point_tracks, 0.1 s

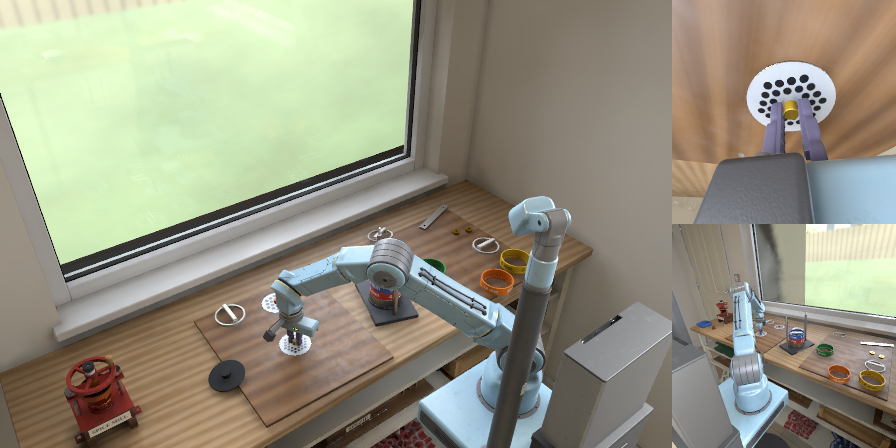R -124 333 1678, 1 83 56, 91 23 -36, 14. Base. Camera 1241, -1 -83 -56
0: (289.8, 307.0, 1.611)
1: (286.8, 336.4, 1.684)
2: (297.2, 340.0, 1.671)
base: (0.000, 0.000, 0.000)

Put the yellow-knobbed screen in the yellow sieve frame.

0: (291.0, 302.0, 1.603)
1: (290.1, 332.5, 1.673)
2: (296.3, 334.5, 1.666)
